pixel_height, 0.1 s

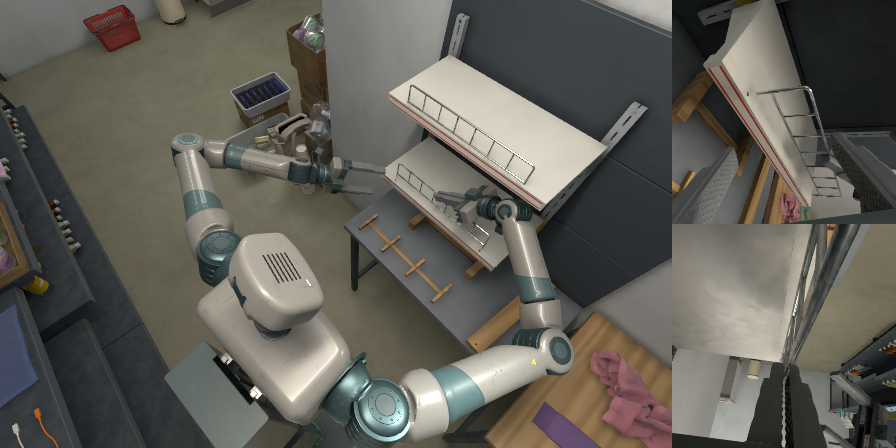R 293 957 672, -52 58 63, -77 0 -64, 4. L 91 969 749, 94 34 9, 34 -94 4, 100. Base. Camera 1343, -4 86 52, 100 4 0

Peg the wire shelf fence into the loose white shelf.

R438196380501500501497 L374180374 B500500500
